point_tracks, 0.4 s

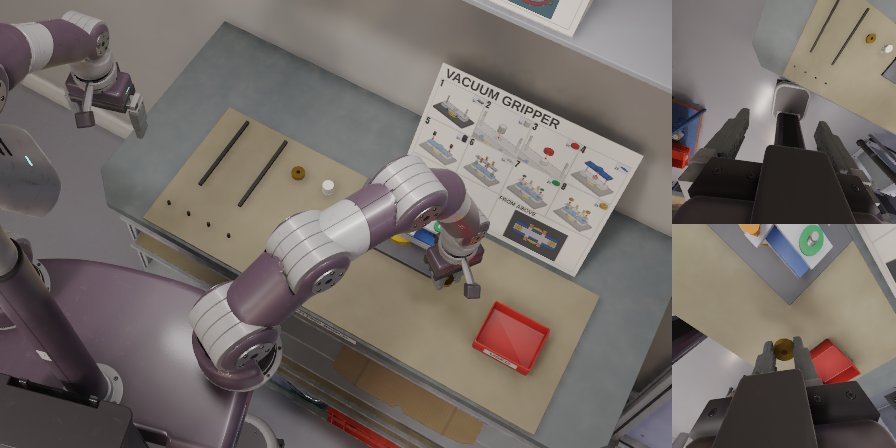R 210 102 1658, -3 47 88, 91 -35 22, 27. L -385 -177 1503, -2 46 89, 97 23 -9, 94. Base. Camera 1627, 3 -47 -88
0: (455.1, 248.8, 1.552)
1: (434.3, 281.4, 1.653)
2: (456.2, 272.3, 1.663)
10: (96.4, 78.0, 1.396)
11: (142.9, 127.9, 1.497)
12: (80.4, 113.3, 1.508)
base: (0.000, 0.000, 0.000)

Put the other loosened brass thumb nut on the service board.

0: (449.2, 270.9, 1.612)
1: (430.1, 293.5, 1.721)
2: (450.2, 300.0, 1.716)
10: (96.6, 77.9, 1.396)
11: (143.1, 127.8, 1.497)
12: (80.6, 113.2, 1.508)
